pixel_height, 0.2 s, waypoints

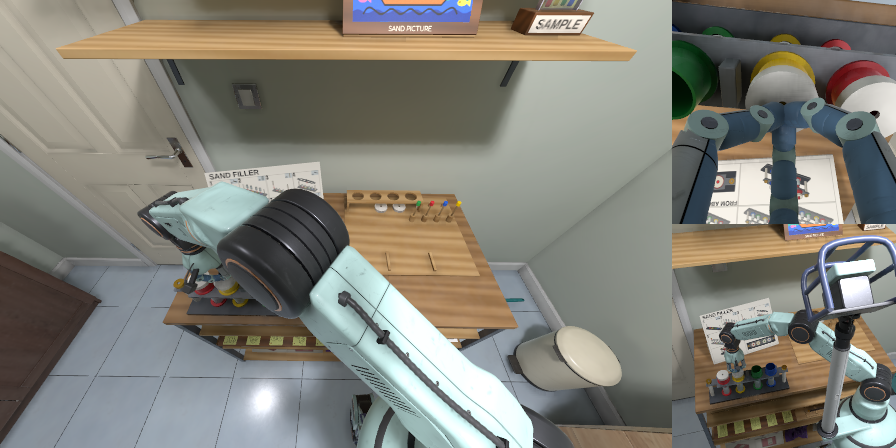R -324 578 295, 1 100 -1, -90 1 43, 0, tips 0 -6 144, 5 3 144, -5 3 144. Base. Head 0 50. Camera 767, 0 77 64, 100 0 0

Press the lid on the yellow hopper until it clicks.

R219274197500500500511t500513492i482489486m518489486 B500500500 E499500
